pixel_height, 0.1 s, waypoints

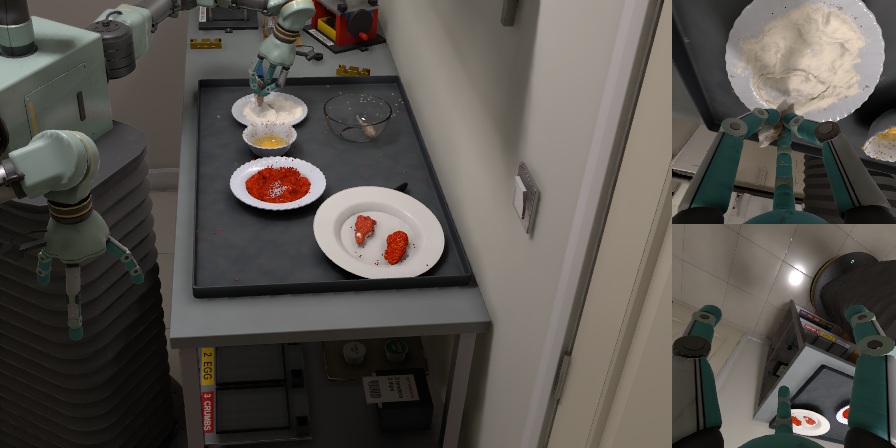R -347 879 1017, 0 100 0, -6 0 100, 142, tips 0 -82 147, 71 41 147, -71 41 147. L -148 1031 1990, -34 94 1, 74 28 -62, 9, tips 0 8 148, 14 -6 148, -13 -7 148. Base. Camera 1108, 2 59 81, 100 -3 0

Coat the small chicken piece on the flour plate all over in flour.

R085293229500500500500t500499500 L258088076537479532491t500495498i493503497m507504497 B500500500
